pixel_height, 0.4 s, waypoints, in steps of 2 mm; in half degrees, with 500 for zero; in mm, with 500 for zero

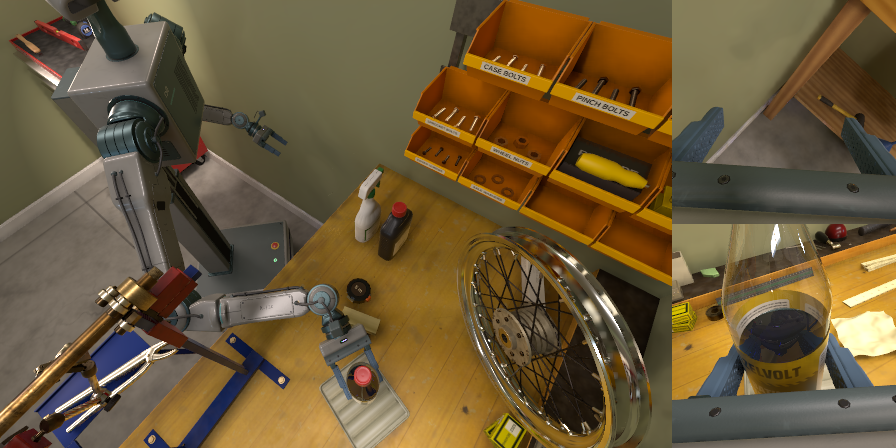R 16 810 78, 41 34 -84, -90 1 -44, 68. L -313 1057 1084, 79 53 -31, -12 -36 -93, 110. Camera 1852, -5 85 53, 100 6 0

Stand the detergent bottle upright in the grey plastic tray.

R363397508500507500496 L280147397500500500500
